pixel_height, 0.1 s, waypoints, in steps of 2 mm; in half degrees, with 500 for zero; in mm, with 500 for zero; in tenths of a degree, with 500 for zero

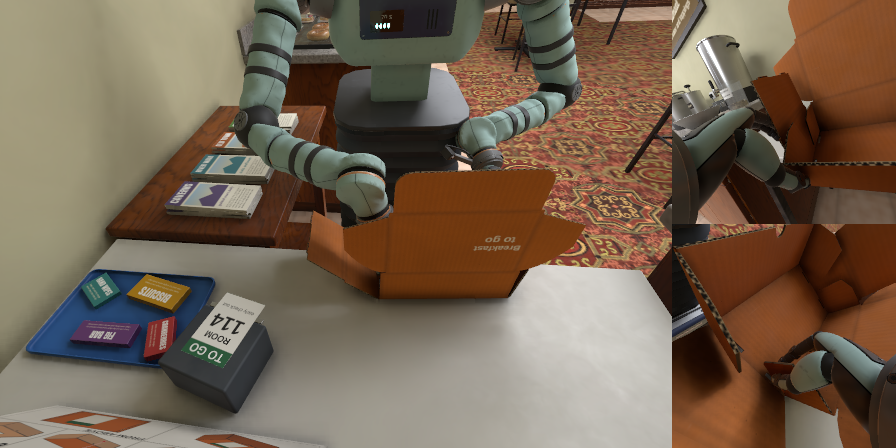R 60 516 450, -31 94 -13, 95 29 -11, 18, tips 12 35 104, 17 46 105, 4 85 106. L 294 480 545, -20 79 -57, -52 41 75, 61, tips 12 -2 104, 18 -75 106, 3 -76 105. Base. Camera 1324, -4 66 75, 100 6 0

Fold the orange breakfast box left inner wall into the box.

R380273399502500504485t500516493i500491496m503506500 L496220429505504509499t502499501i500500499m500500500 B500499500
